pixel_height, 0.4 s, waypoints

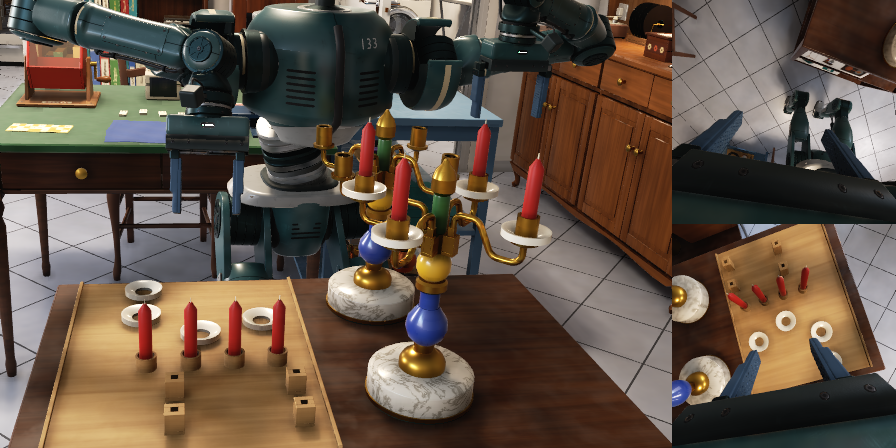R -153 371 998, 5 91 -42, -99 0 -11, 69. L 324 291 1360, 0 100 0, -96 0 -28, 110. Base. Camera 543, 2 36 93, 100 -7 0

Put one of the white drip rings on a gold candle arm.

R206205172500500500500 L506110252 B492537443
